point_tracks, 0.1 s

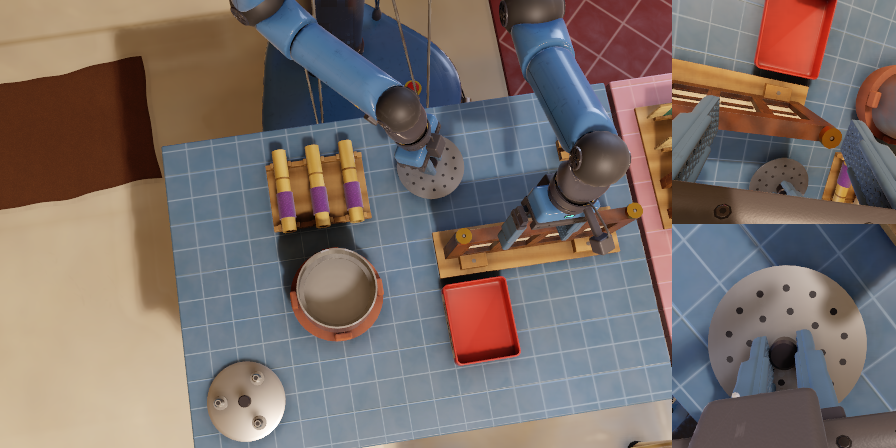R 180 -118 1493, 35 32 88, -35 91 -20, 21. L 316 16 1243, -17 46 87, -96 14 -26, 94. Camera 1485, 0 -21 -98
0: (413.3, 134.9, 1.388)
1: (433.1, 151.8, 1.497)
2: (426.1, 171.0, 1.489)
10: (566.2, 195.9, 1.139)
11: (501.6, 238.2, 1.228)
12: (565.5, 228.2, 1.258)

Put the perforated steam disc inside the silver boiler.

0: (408.1, 136.3, 1.343)
1: (426.7, 160.5, 1.450)
2: (422.4, 170.0, 1.446)
10: (566.0, 195.6, 1.139)
11: (501.5, 238.0, 1.228)
12: (565.4, 228.0, 1.258)
